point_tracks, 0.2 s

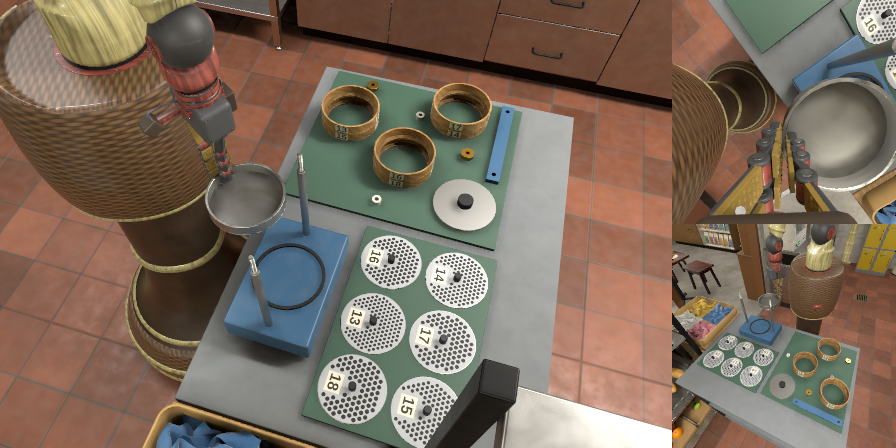R -192 -90 923, 1 53 85, 63 65 -42, 3. Base. Camera 959, 0 -54 -84
0: (206.4, 120.7, 0.822)
1: (217.9, 165.8, 0.928)
2: (225.1, 174.0, 0.918)
base: (0.000, 0.000, 0.000)

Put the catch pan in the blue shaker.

0: (229.4, 142.5, 0.804)
1: (238.2, 187.1, 0.909)
2: (245.0, 194.7, 0.901)
